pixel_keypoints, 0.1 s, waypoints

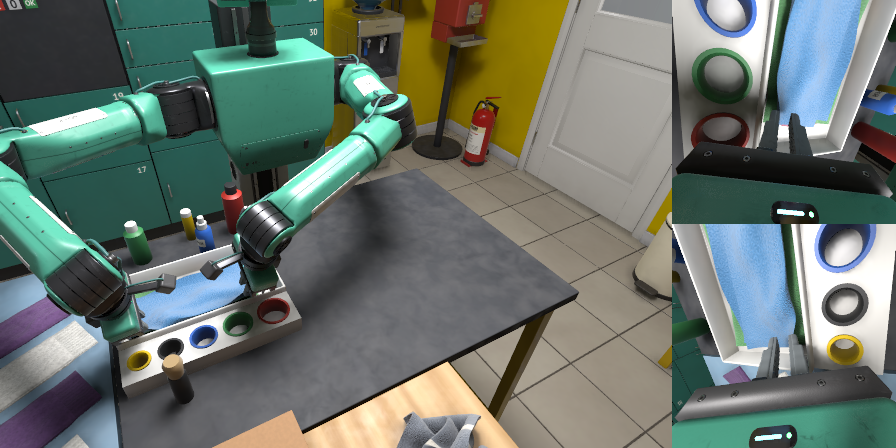R -360 178 755, -6 47 88, 43 81 -40, 14. L -179 123 831, -31 55 77, -43 -81 41, 14. Base. Camera 667, 1 -79 -61

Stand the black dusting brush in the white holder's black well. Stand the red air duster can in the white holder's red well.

R275609490300625493306655490 L420542490407574493414600490 B500500500
